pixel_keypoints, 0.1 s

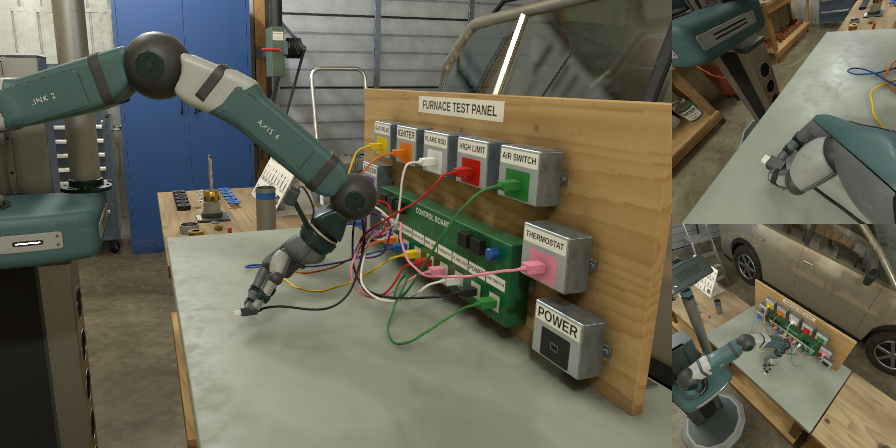R -132 131 934, -46 78 -44, -48 20 86, 5, tips 16 33 124, 16 64 125, 6 44 66. Base. Camera 395, 0 -97 -24

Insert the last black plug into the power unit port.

R462522517425604521426610517t500505499i500495499m500500500 B500500500
